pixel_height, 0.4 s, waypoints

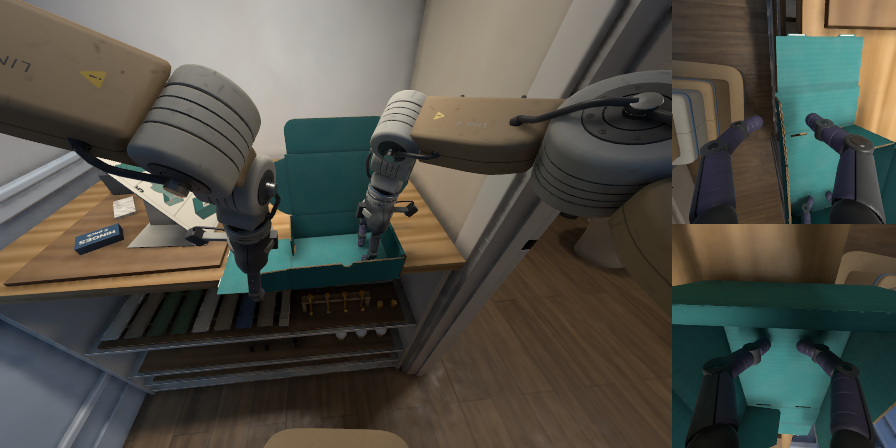R 66 394 369, -15 99 2, 11 4 -99, 30, tips 0 -24 146, 0 22 146. L -141 350 263, -14 97 20, -10 -21 97, 50, tips 0 34 146, 0 -33 147. Base. Head 1 40. Camera 413, 0 65 76, 100 0 0

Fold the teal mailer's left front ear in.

R362252007501499500525t500500500i500525505 L260264063499499498499t500500500i500500500 B500500500 E499500
